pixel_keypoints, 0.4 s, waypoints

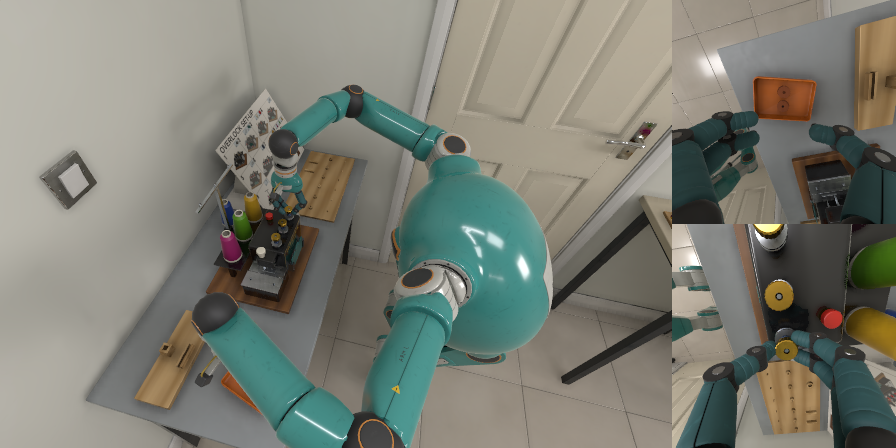R -140 -45 1014, -4 66 75, -95 -26 18, 15, tips 0 -15 145, 12 16 146, -12 17 146. L -205 302 719, -5 66 75, -87 -40 30, 50, tips 0 34 131, 12 -33 132, -12 -33 132. Base. Camera 918, 4 -66 -75

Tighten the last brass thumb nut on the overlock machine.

R449431500453481497451473503t500516493i500488496m500489496 L393676501392698500416721502t500500500i500500500m500500499 B500500500
